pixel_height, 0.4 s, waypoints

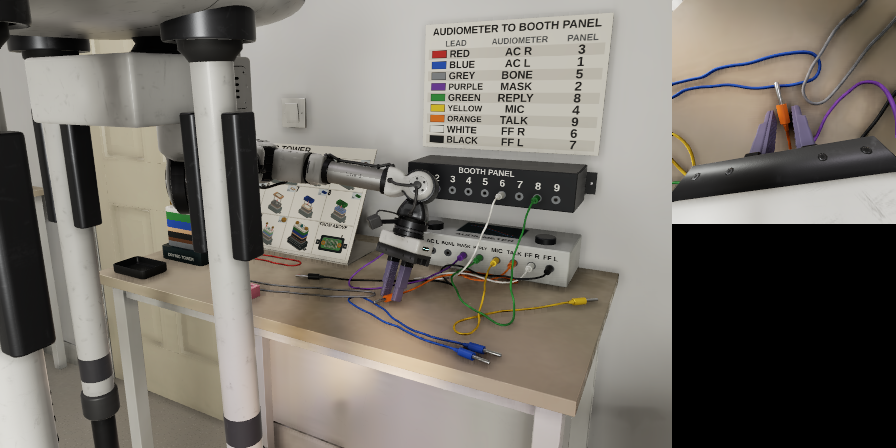R 108 423 1046, -27 94 -21, -60 0 80, 23. Base. Camera 438, 0 26 97, 100 1 0

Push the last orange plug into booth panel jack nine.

R391292015500500500477 B499500500
